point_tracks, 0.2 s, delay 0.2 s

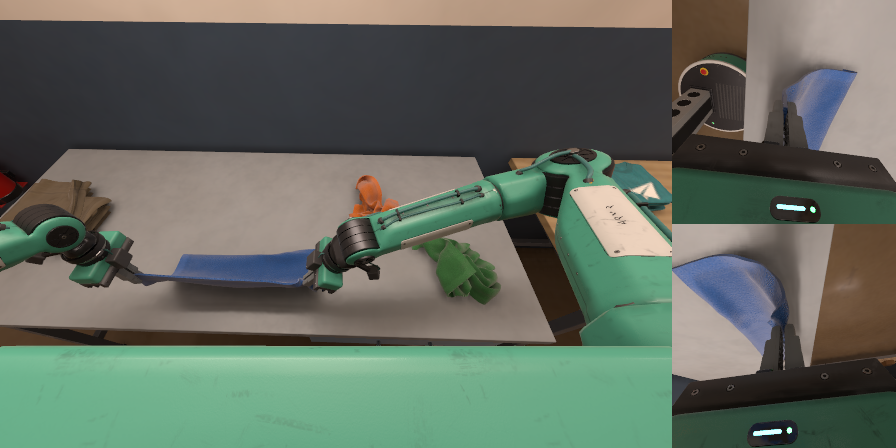R -67 137 618, -53 50 69, 0 81 -59, 4. L -482 129 608, 7 58 81, 1 -81 58, 3. Base. Head 0 54. Camera 1538, 0 -58 -81
0: (333.0, 259.0, 0.536)
1: (307.9, 274.2, 0.625)
2: (307.3, 283.3, 0.611)
10: (93.2, 252.0, 0.511)
11: (137.7, 271.9, 0.615)
12: (133.2, 280.8, 0.601)
base: (0.000, 0.000, 0.000)
head: (0.000, 0.948)

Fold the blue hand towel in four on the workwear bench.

0: (333.0, 271.0, 0.534)
1: (307.8, 284.1, 0.624)
2: (307.2, 294.3, 0.608)
10: (91.9, 264.5, 0.509)
11: (136.5, 282.9, 0.612)
12: (132.5, 291.0, 0.600)
